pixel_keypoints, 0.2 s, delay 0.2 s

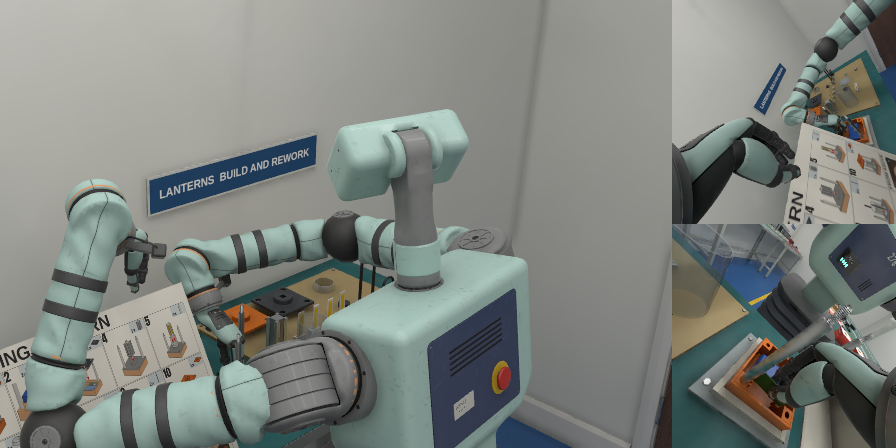R -192 260 1704, -3 93 37, 68 29 -68, 0, tips 13 32 105, 20 45 106, 6 44 106. L -295 84 1402, -4 84 54, -6 54 -84, 9, tips 13 -29 105, 18 -50 105, 4 -50 106. Base. Camera 957, 5 -92 -39

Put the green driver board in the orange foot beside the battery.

R392628501390713501397719501t502515494i498492497m499492496 L295481500299591501303576499i500500499m500500500 B500500500
